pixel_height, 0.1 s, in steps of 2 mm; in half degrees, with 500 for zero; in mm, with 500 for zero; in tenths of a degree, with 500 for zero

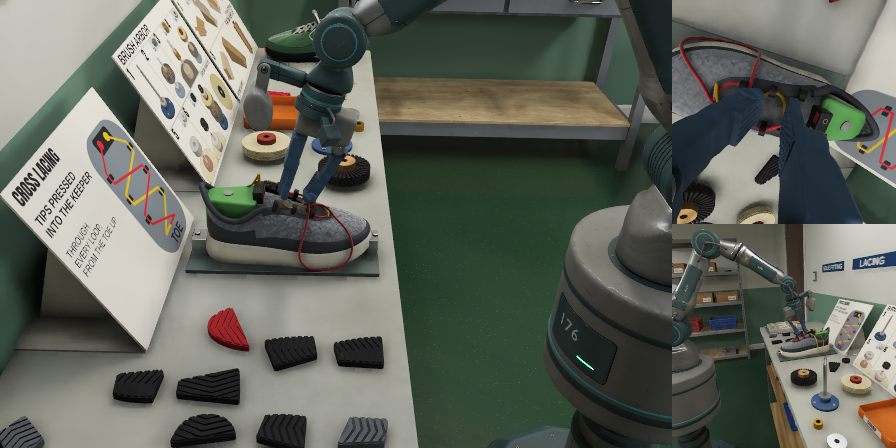R -61 522 906, -31 95 -7, -95 -31 0, 21. Base. Camera 1502, 1 54 84, 100 -2 0

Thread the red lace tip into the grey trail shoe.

R290194486493498500500 B500500500
